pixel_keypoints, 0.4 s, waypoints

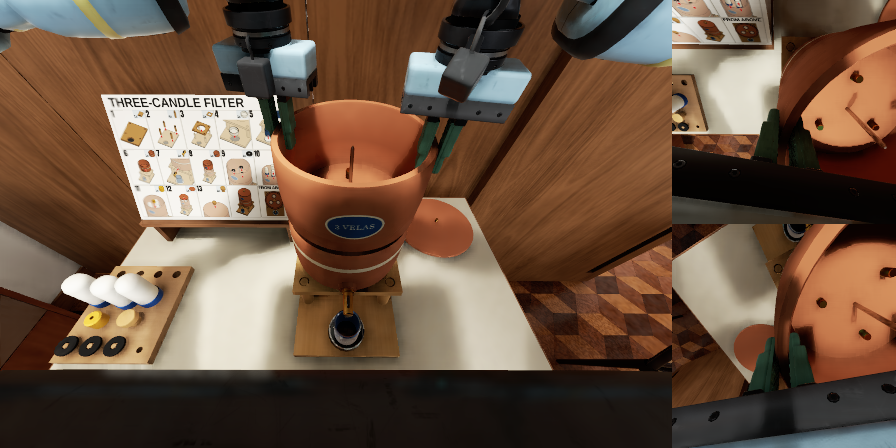R 132 -89 320, 0 62 78, -98 -17 14, 12. L -83 -134 353, 0 63 78, 97 17 -14, 12. Base. Head 0 51. Camera 555, 0 -63 -78

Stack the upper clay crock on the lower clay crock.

R628273524596415521583412516 L429247520452383519441380514
